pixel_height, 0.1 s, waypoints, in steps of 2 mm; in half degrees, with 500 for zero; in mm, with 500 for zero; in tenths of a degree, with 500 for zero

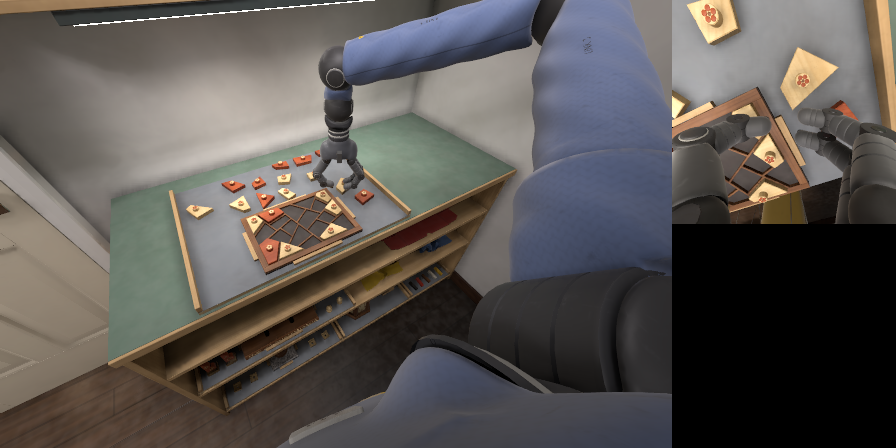R 8 545 691, 1 100 0, 100 -1 4, 29, tips 0 -27 159, 15 25 160, -15 25 160. Base. Camera 1434, 0 73 69, 100 0 0

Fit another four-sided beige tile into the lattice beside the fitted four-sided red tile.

R341178440501497500501t500500500i500500501m500501500 B500500500
